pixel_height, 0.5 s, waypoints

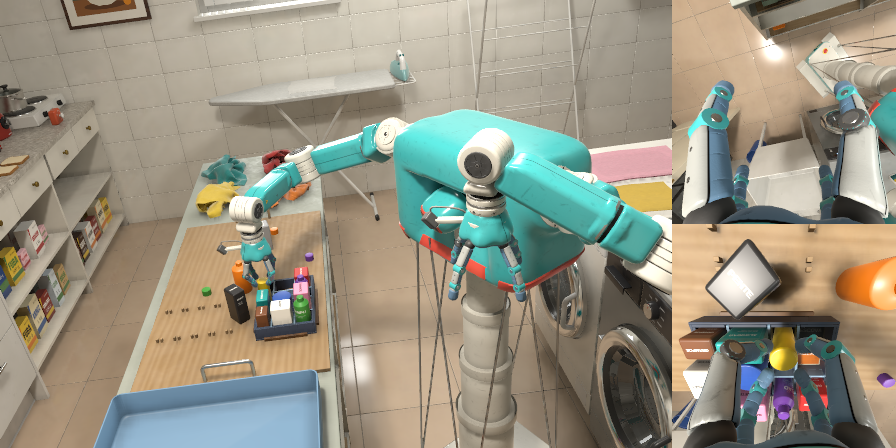R -311 883 1370, 0 100 1, 67 -1 74, 37, tips 0 -25 124, 25 0 123, 0 25 123, -25 0 123. L 181 574 829, 0 100 0, -55 0 83, 126, tips 0 73 123, 73 0 123, 0 -73 123, -73 0 123. Base. Camera 996, -6 47 88, 99 12 0

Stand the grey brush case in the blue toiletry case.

R259268143500500500499t500501500i500500500m500499501r501500500 L485275422500500500500 B500500500
